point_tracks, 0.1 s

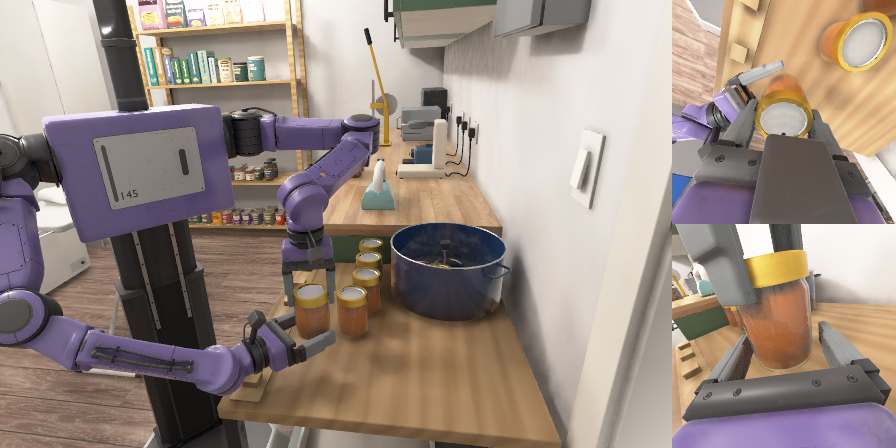R -43 214 821, 81 -25 53, 58 27 -76, 92. L -51 147 790, 5 93 36, 100 -7 5, 71. Base. Camera 586, -5 -93 -36
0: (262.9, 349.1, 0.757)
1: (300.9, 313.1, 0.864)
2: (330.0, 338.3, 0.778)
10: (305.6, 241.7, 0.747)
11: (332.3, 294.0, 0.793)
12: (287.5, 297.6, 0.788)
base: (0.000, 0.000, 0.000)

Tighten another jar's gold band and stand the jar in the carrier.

0: (262.4, 348.9, 0.757)
1: (300.6, 313.0, 0.864)
2: (329.6, 338.3, 0.778)
10: (311.3, 212.4, 0.732)
11: (335.2, 266.2, 0.784)
12: (295.0, 272.1, 0.768)
